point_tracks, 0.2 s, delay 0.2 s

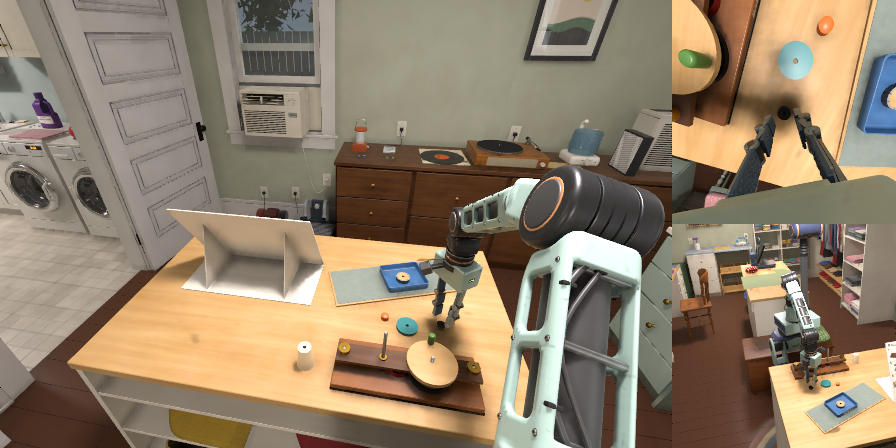R 286 237 821, -1 86 51, -45 -46 77, 34. Base. Camera 685, 0 -85 -52
0: (452.5, 277.8, 0.759)
1: (450.8, 319.8, 0.800)
2: (436.3, 305.9, 0.842)
base: (0.000, 0.000, 0.000)

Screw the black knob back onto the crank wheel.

0: (452.1, 280.0, 0.761)
1: (450.4, 321.7, 0.803)
2: (435.9, 307.6, 0.844)
